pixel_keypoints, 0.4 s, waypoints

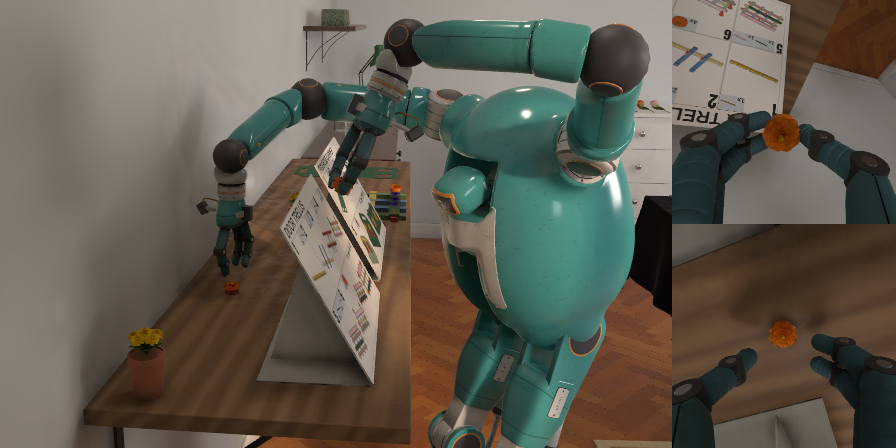R -221 86 1604, -2 96 27, 35 -25 90, 49, tips 0 -34 145, 12 33 147, -12 32 147. L 11 -63 1159, -42 90 9, 15 17 -97, 22, tips 0 20 145, 12 -20 146, -12 -19 146. Base. Camera 582, 1 -96 -27

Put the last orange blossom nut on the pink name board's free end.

R395514509388601507404585510t500499500i500500500m500500501 L539332500507439507505437494t500492497i500507498m500506499 B500500500
